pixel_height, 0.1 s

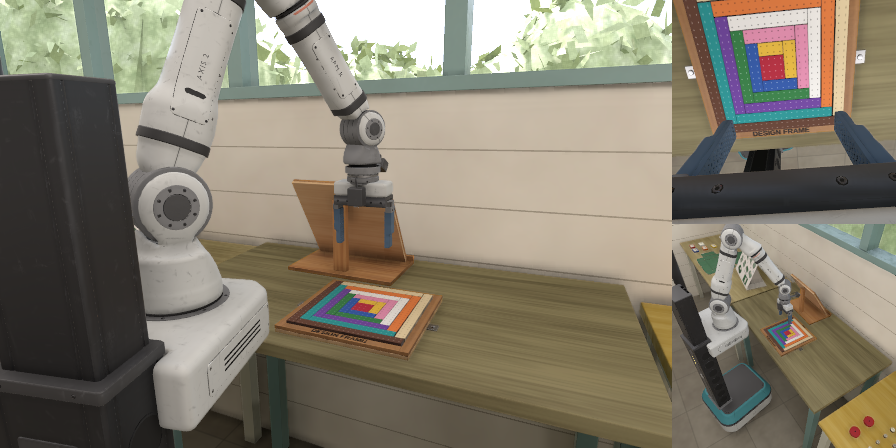R 53 251 890, 1 100 0, 90 -1 -43, 96. Base. Camera 440, 0 24 97, 100 2 0

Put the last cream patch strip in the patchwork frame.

R356228210500500501514 B500500500
